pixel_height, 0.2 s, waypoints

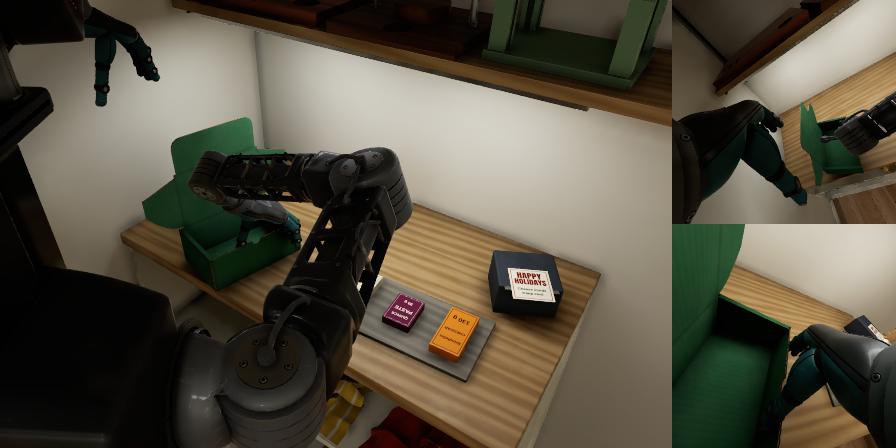R -148 710 890, -7 100 0, 90 6 44, 96, tips 16 -12 123, 21 106 124, 4 106 125, -13 107 122. L -347 350 857, 0 100 0, -45 0 -89, 96, tips 15 12 123, 21 -106 124, 4 -106 125, -13 -107 122. Base. Camera 778, 0 60 80, 100 0 0

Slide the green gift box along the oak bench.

R271239069500481500500t499500500i500500500m500500500r500500500 L127085429 B500500500
